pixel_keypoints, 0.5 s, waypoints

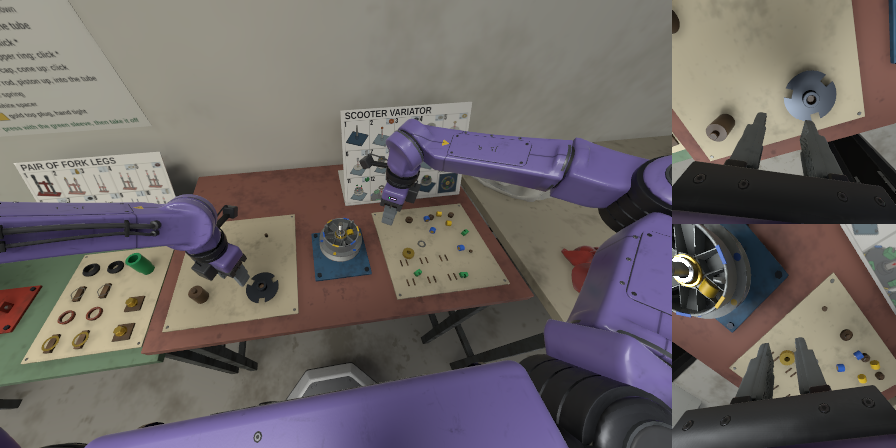R 142 -24 608, 0 61 79, 42 -72 55, 28. L -239 120 542, 0 59 80, 93 30 -22, 42. Base. Head -9 53. Camera 605, 0 -61 -80

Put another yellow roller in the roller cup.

R603437600583488597595479574 L376536500
